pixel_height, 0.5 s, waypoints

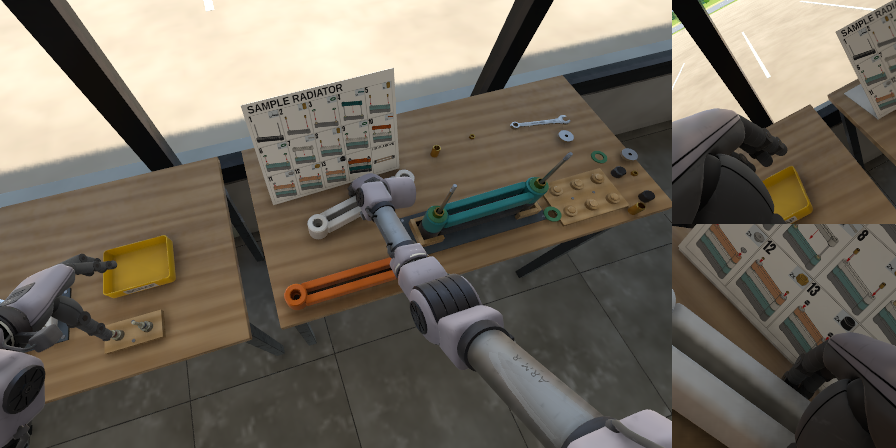R 75 848 478, 0 100 0, -53 0 85, 55, tips 15 10 124, 23 79 126, 5 79 125, -11 40 66, -27 38 60. L -383 538 123, 19 98 6, 30 0 -95, 96, tips 15 12 123, 26 -105 124, 5 -106 125, -16 -106 122, -40 -102 103. Base. Head -17 64. Camera 874, 0 90 44, 100 0 0

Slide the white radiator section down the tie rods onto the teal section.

R361201038500500500481t502535493i499483497m500483495r500500495l500500496 L103298336 B500500500 E500500
